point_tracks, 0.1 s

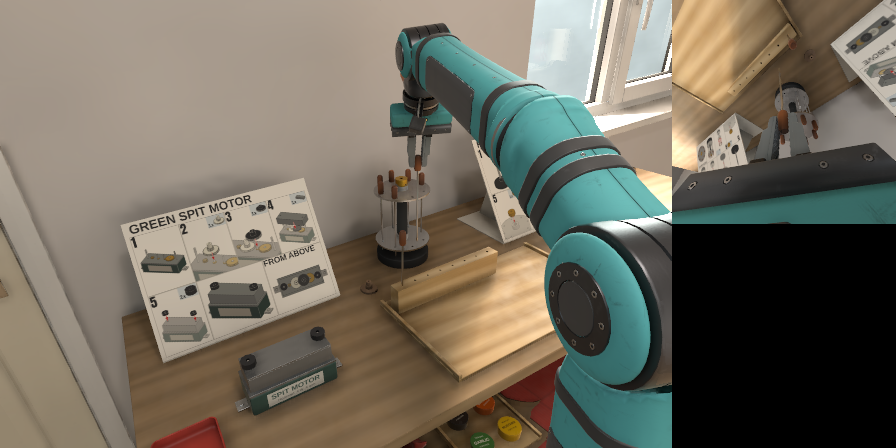R 168 -132 901, 8 72 69, -100 6 5, 14. Base. Camera 651, -8 -89 -46
0: (420.1, 106.1, 0.817)
1: (425.0, 158.2, 0.900)
2: (408.5, 159.4, 0.901)
base: (0.000, 0.000, 0.000)

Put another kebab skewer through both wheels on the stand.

0: (423.2, 82.2, 0.854)
1: (424.4, 134.4, 0.937)
2: (415.0, 135.2, 0.938)
